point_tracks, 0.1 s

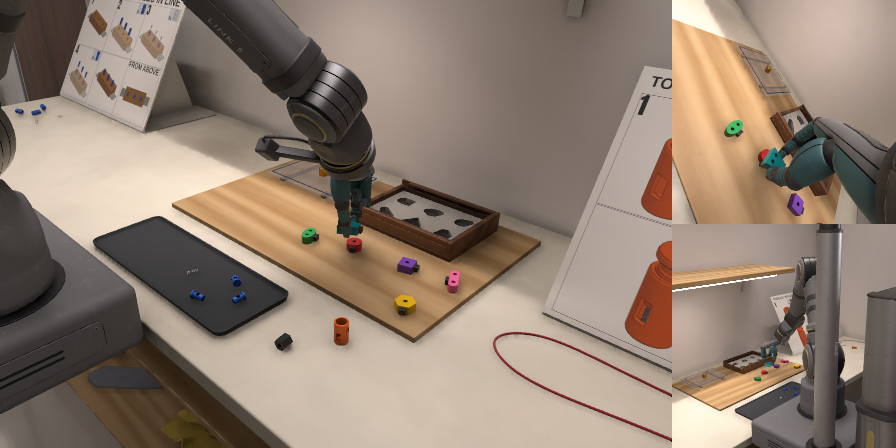R 20 -1 743, -1 89 46, 41 -42 81, 7, tips 13 25 105, 13 52 106, 6 37 54. Base. Camera 1165, 1 -88 -47
0: (353.1, 134.1, 0.687)
1: (346.6, 226.8, 0.732)
2: (354.5, 218.1, 0.754)
3: (0.013, 0.025, 0.105)
4: (0.013, 0.052, 0.106)
5: (0.006, 0.037, 0.054)
base: (0.000, 0.000, 0.000)

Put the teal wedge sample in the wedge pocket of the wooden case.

0: (389.9, 120.5, 0.723)
1: (379.6, 207.8, 0.773)
2: (389.9, 203.7, 0.784)
3: (0.014, 0.034, 0.102)
4: (0.014, 0.044, 0.103)
base: (0.000, 0.000, -0.001)
